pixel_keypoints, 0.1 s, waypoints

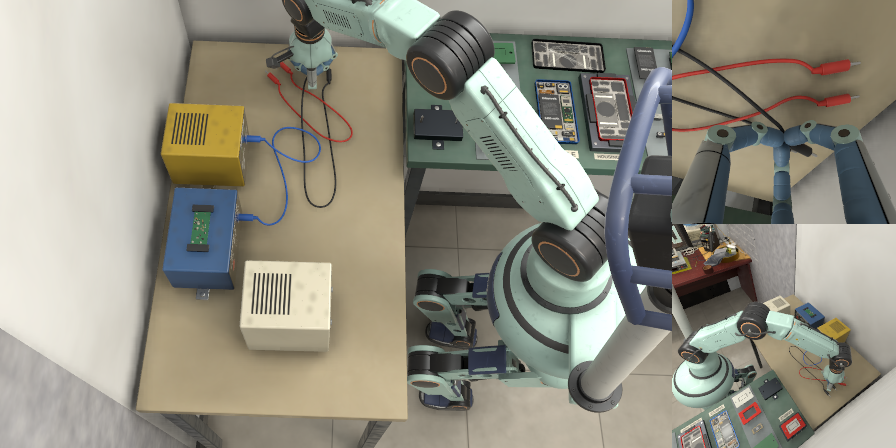R -52 -328 1434, 0 35 94, -4 -94 35, 2, tips 0 -9 131, 8 4 132, -9 2 132. Base. Camera 1995, 3 -42 -91

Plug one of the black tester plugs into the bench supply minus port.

R474224495476278497475269495t500501500i495498497m505500498 B500500500
